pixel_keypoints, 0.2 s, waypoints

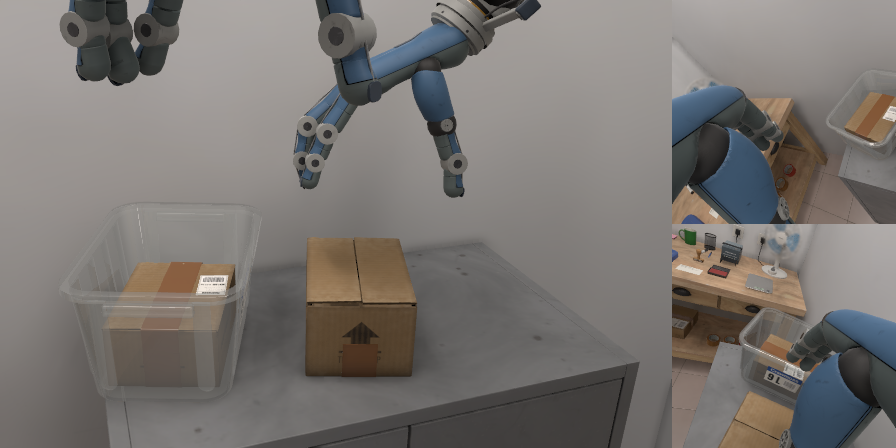R 62 -60 960, -8 98 16, -99 -6 -9, 154, tips 26 -23 193, 37 173 195, 7 174 197, -22 175 190. L -69 -118 515, -3 92 38, 91 18 -38, 154, tips 26 17 196, 37 -167 198, 7 -168 200, -22 -169 194. Camera 581, 3 -92 -39

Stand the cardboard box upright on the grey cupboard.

done
